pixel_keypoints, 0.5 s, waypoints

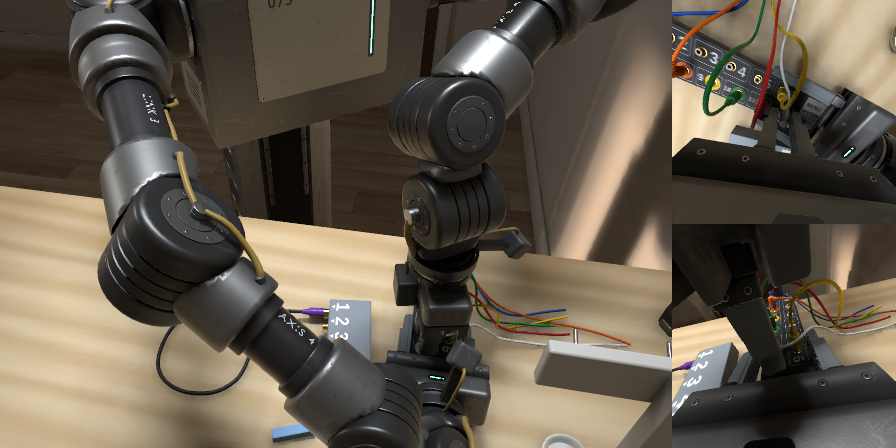R 125 132 667, 18 -48 86, 98 12 -14, 60. L 109 134 640, 0 73 68, 4 68 -73, 17. Base. Camera 586, 0 -73 -68

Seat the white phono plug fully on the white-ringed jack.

R596769503571653502627666504 L603565500591676510589655491
